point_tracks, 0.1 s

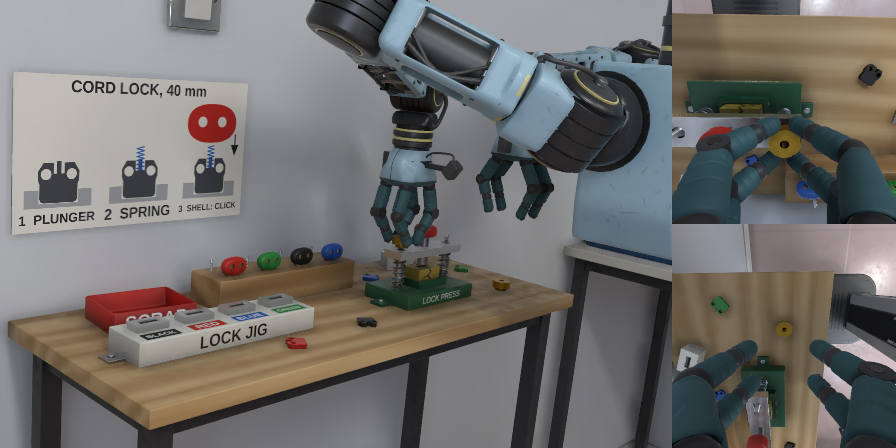R 291 -28 1393, -9 98 19, 70 20 -68, 46, tips 19 -31 131, 19 31 131, -19 31 131, -19 -31 131. L 101 17 1275, -9 98 19, -70 8 -71, 6, tips 19 12 130, 19 -11 130, -19 -11 130, -19 11 130. Base. Camera 360, 9 -98 -19
0: (519.9, 133.9, 1.370)
1: (493.9, 202.4, 1.416)
2: (527.4, 209.7, 1.371)
3: (0.019, -0.031, 0.131)
4: (0.019, 0.031, 0.131)
5: (-0.019, 0.031, 0.131)
6: (-0.019, -0.031, 0.131)
10: (409.7, 155.9, 1.252)
11: (396.1, 235.1, 1.266)
12: (407.1, 233.5, 1.284)
13: (0.019, 0.012, 0.130)
14: (0.019, -0.011, 0.130)
15: (-0.019, -0.011, 0.130)
16: (-0.019, 0.011, 0.130)
base: (0.000, 0.000, 0.000)

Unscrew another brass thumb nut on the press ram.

0: (519.9, 133.8, 1.370)
1: (493.7, 202.3, 1.416)
2: (527.5, 209.7, 1.371)
4: (0.019, 0.030, 0.131)
10: (409.5, 155.3, 1.251)
11: (394.9, 234.3, 1.266)
12: (408.0, 233.2, 1.282)
13: (0.019, 0.011, 0.130)
14: (0.019, -0.012, 0.130)
